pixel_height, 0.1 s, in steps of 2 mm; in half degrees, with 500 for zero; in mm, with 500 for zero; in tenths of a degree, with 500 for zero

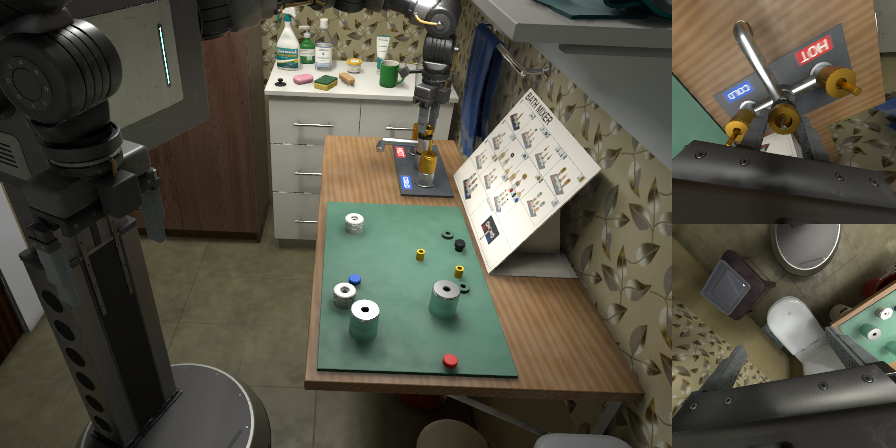R -229 351 416, 0 100 0, 44 0 90, 110. L 267 543 1242, 0 100 0, 66 0 75, 41. Base. Camera 1561, 2 58 82, 100 -4 0

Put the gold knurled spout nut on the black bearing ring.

R115259605 L426126508500500500491 B500500500
